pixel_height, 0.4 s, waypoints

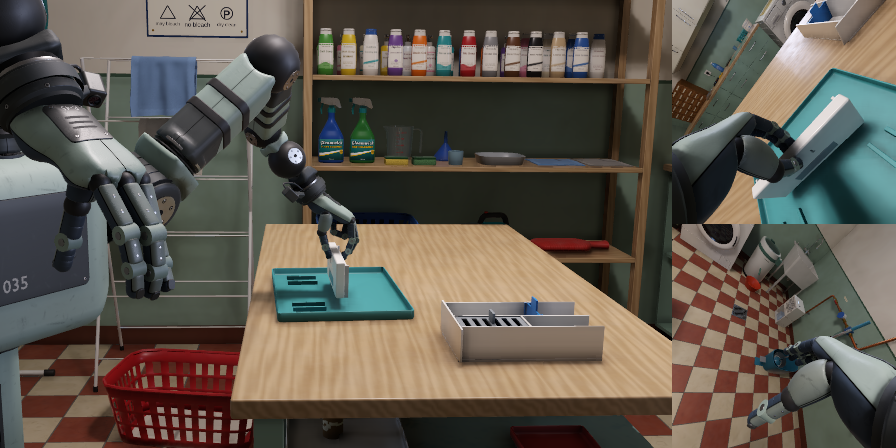R -159 136 540, 0 100 0, 84 0 -54, 81, tips 13 -10 103, 18 89 104, 3 90 105, -11 90 102. L 6 333 1460, -1 100 0, -99 -1 -11, 15, tips 13 -25 104, 19 -52 105, 6 -52 105, -8 -34 49. Base. Camera 419, 0 19 98, 100 -1 0

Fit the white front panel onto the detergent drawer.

R108267283500500500500 L336246099500500500486t502484495i499508498m499508497r499499498 B500500500
